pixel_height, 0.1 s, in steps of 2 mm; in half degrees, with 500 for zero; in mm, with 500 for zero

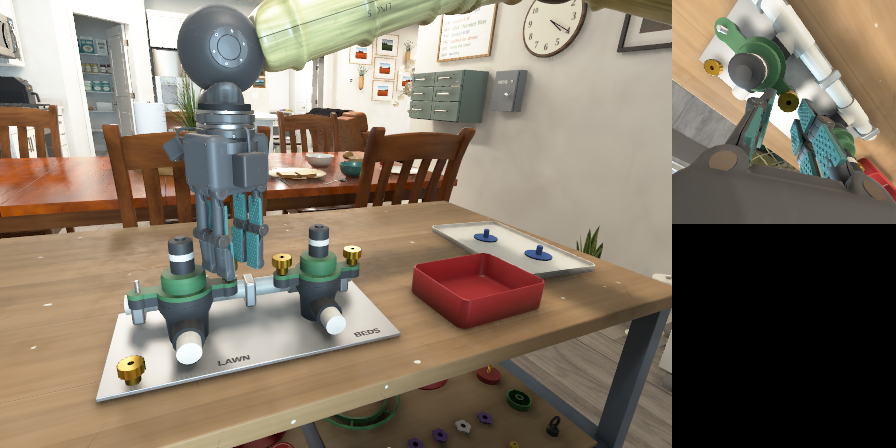R -121 185 432, 0 100 0, 62 0 79, 31. Camera 1105, 1 31 95, 100 -4 0

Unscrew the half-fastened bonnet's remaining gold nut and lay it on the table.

R227255460500554500500
